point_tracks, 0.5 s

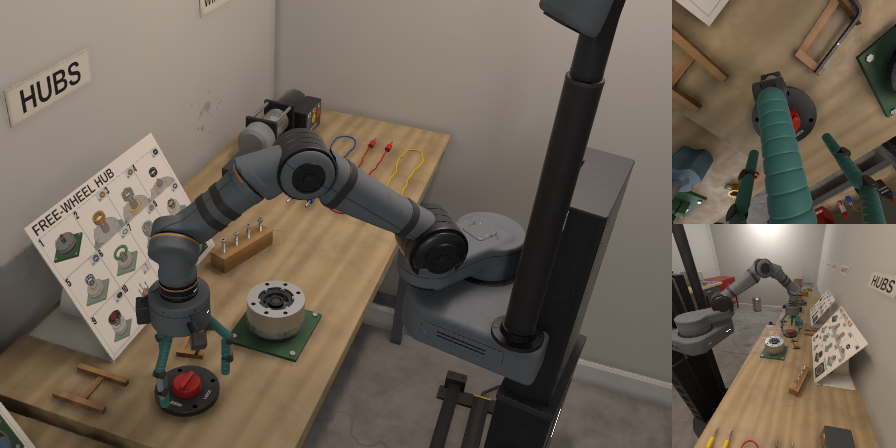R -271 275 1321, -6 83 55, 31 -51 80, 128. Base. Camera 1013, 7 -83 -55
0: (180.5, 325.4, 1.255)
1: (163.5, 405.1, 1.262)
2: (203.1, 349.4, 1.380)
base: (0.000, 0.000, 0.000)

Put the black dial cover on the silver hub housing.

0: (181.5, 328.8, 1.260)
1: (164.0, 408.1, 1.267)
2: (203.5, 352.7, 1.386)
